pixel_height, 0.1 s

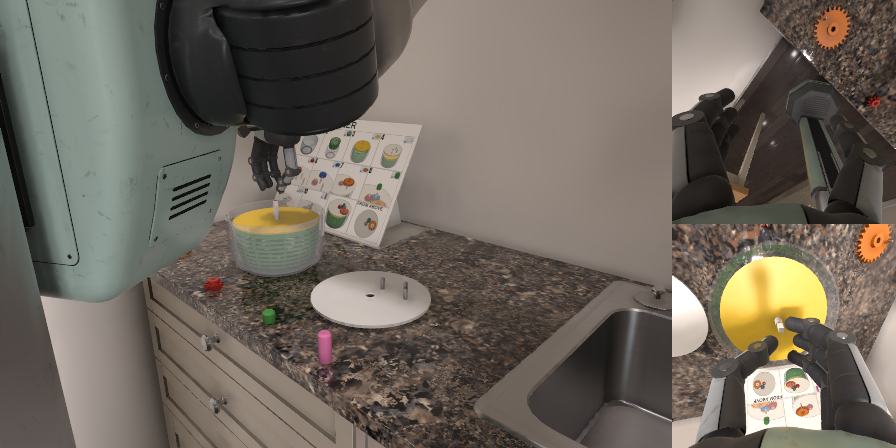R -127 209 926, -14 98 12, -73 -18 66, 16, tips 0 -16 145, 23 10 145, 0 18 147, -23 10 145. L -491 177 914, -2 100 0, 98 2 -20, 109, tips 0 64 145, 23 -63 147, 0 -62 147, -23 -63 147. Base. Camera 386, -1 31 95, 100 2 0

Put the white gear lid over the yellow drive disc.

R277166210498470498521t500487501i500516501m500511500r500516501 L088171209500500500501t500500500i500500500m500499500r500499500 B500500500
